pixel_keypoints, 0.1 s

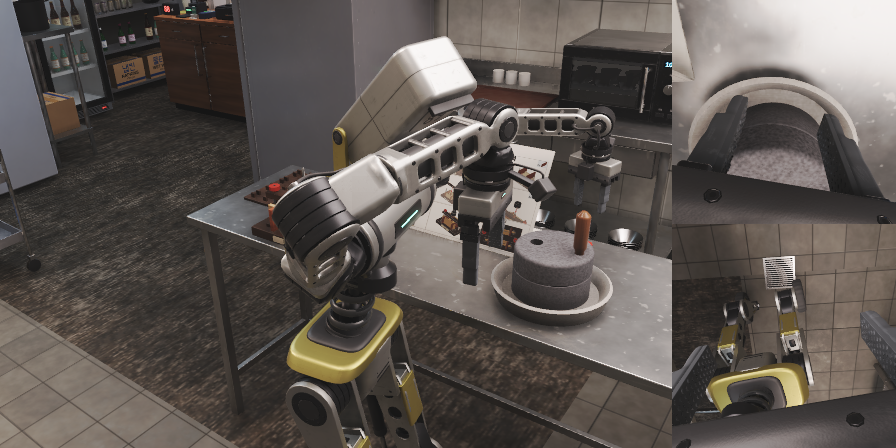R 222 50 989, 6 89 45, -49 42 -77, 110. L 622 -50 1614, 6 89 45, 59 33 -73, 54. Base. Camera 1760, -6 -89 -45

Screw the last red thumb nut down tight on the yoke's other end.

R649439500 L756409516764481518737470514 B500500500
